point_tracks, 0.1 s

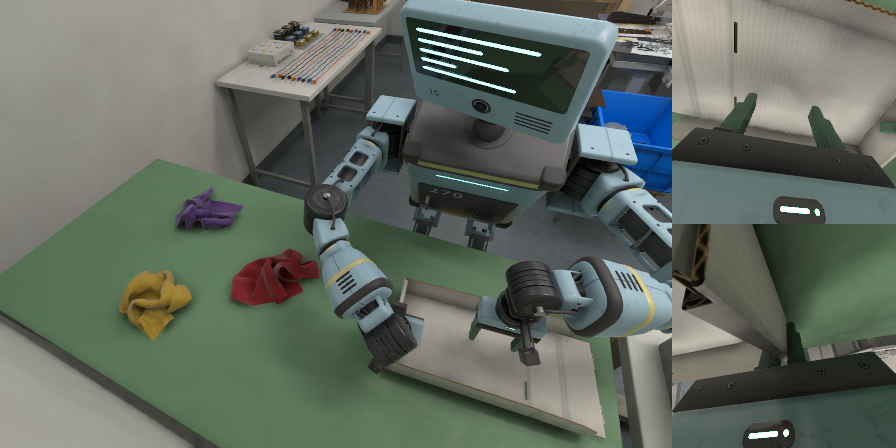R 151 219 764, 26 6 96, -94 -20 27, 9. L 337 247 678, 6 67 74, -94 -21 27, 73. Base. Camera 751, -5 -68 -73
0: (393.6, 326.2, 0.649)
1: (403.6, 315.3, 0.760)
2: (391.7, 312.0, 0.768)
10: (512.3, 312.4, 0.590)
11: (469.6, 331.9, 0.690)
12: (516.3, 345.1, 0.666)
base: (0.000, 0.000, 0.000)

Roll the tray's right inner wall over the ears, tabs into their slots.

0: (383.8, 325.4, 0.658)
1: (394.0, 312.4, 0.771)
2: (386.0, 310.0, 0.776)
10: (532.8, 297.4, 0.570)
11: (494.2, 321.3, 0.667)
12: (525.7, 329.8, 0.651)
